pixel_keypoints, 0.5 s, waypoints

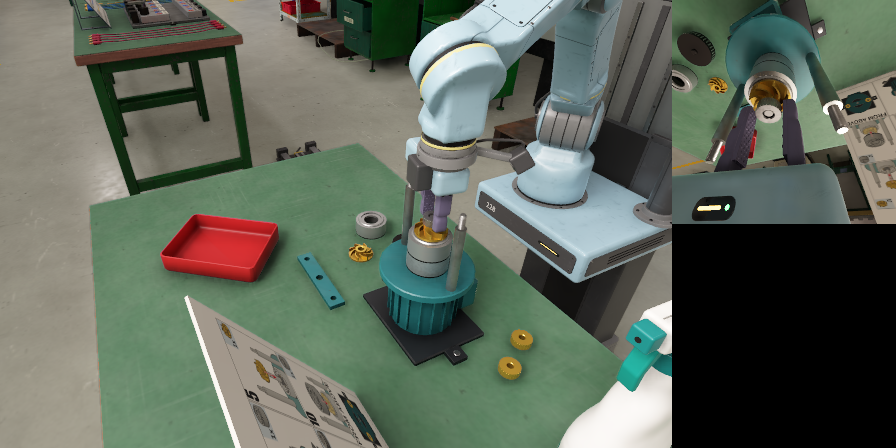R 134 -5 594, 3 81 58, 24 56 -79, 31. Camera 1364, -2 -81 -58

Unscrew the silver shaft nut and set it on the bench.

R597363509601479495575500522
